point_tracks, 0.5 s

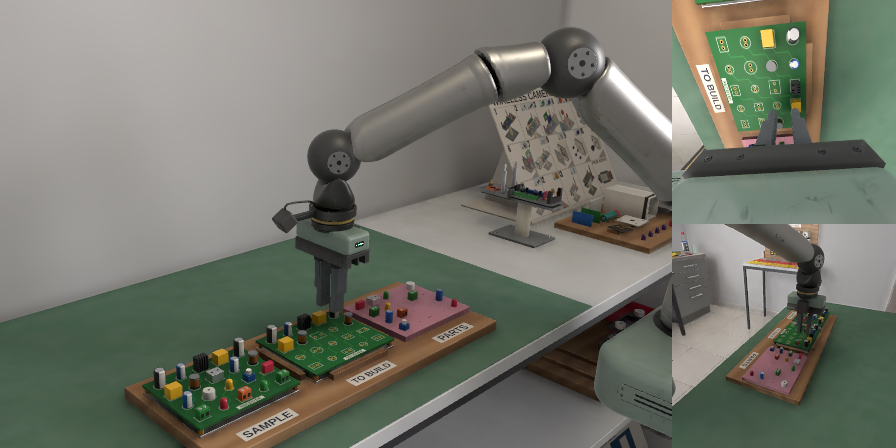R -9 116 1121, -3 95 32, -70 -25 67, 20. Camera 1397, 3 -95 -32
0: (331.3, 224.4, 1.083)
1: (338.2, 303.5, 1.108)
2: (320.1, 295.1, 1.135)

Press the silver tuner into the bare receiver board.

0: (371.3, 211.3, 1.167)
1: (377.1, 285.1, 1.192)
2: (359.4, 277.7, 1.218)
